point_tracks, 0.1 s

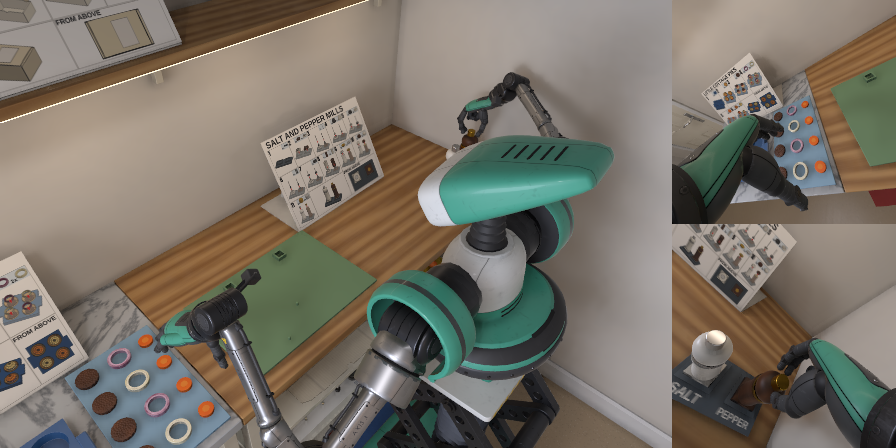R 459 -315 1669, 0 76 65, -82 -37 44, 34, tips 14 23 124, 24 71 125, 6 71 125, -10 40 66, -21 39 60. L -263 242 942, 0 76 66, 88 31 -36, 96, tips 15 12 123, 21 -106 124, 4 -106 125, -13 -107 122, -28 -104 102. Base. Camera 1037, 0 -76 -65
0: (476.7, 97.4, 1.592)
1: (477.7, 132.5, 1.658)
2: (462.9, 127.9, 1.681)
3: (0.014, 0.023, 0.124)
4: (0.024, 0.071, 0.125)
5: (0.006, 0.071, 0.125)
6: (-0.010, 0.040, 0.066)
7: (-0.021, 0.039, 0.060)
10: (184.9, 309.1, 0.863)
11: (221.6, 361.7, 0.921)
12: (174.2, 337.4, 0.962)
13: (0.015, 0.012, 0.123)
14: (0.021, -0.106, 0.124)
15: (0.004, -0.106, 0.125)
16: (-0.013, -0.107, 0.122)
17: (-0.028, -0.104, 0.102)
base: (0.000, 0.000, 0.000)

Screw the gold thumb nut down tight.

0: (476.6, 97.5, 1.591)
1: (477.7, 132.4, 1.658)
2: (462.6, 128.1, 1.680)
3: (0.015, 0.022, 0.124)
10: (184.7, 309.4, 0.863)
11: (221.5, 361.9, 0.921)
12: (174.1, 337.7, 0.962)
